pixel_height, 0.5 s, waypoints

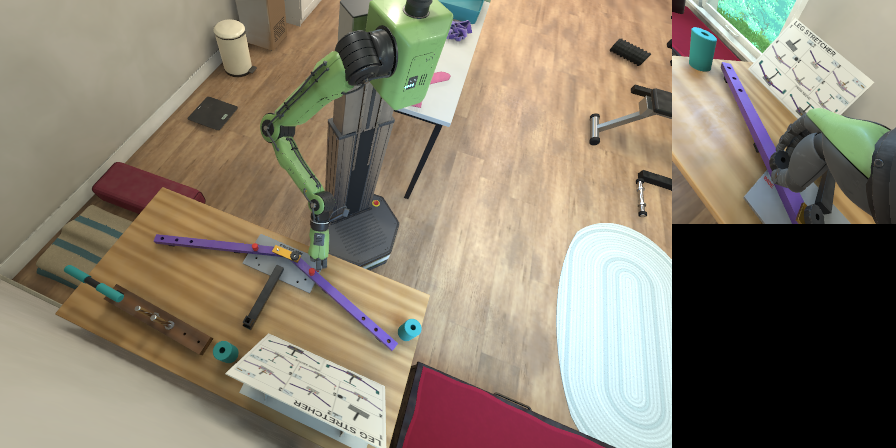R 7 1037 422, 0 100 -7, -8 -7 -99, 24, tips 15 26 124, 24 65 125, 7 65 125, -11 43 56. Base. Camera 1139, 5 88 48, 100 -5 0

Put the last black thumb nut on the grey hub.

R284246106513441502486t504533487i497484495m499484493r500500500 B500500500
